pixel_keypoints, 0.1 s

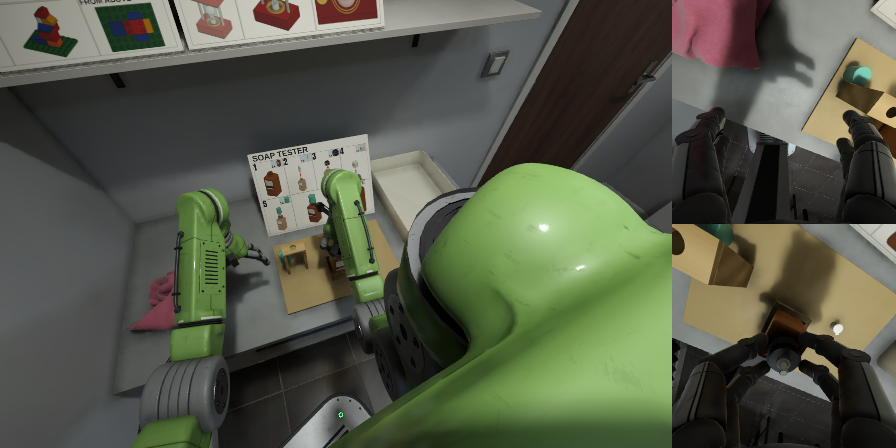R 12 70 839, 0 62 79, 67 -58 46, 33, tips 19 -25 146, 18 25 147, -18 25 146, -18 -25 146. L -256 131 733, 0 62 78, 75 -52 41, 126, tips 18 74 147, 18 -74 147, -18 -74 147, -18 74 147. Base. Camera 1644, 0 -62 -79

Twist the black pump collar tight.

R503496500500546492506521507t500501500i500500500m500499500r500500500 L388535500 B500500500
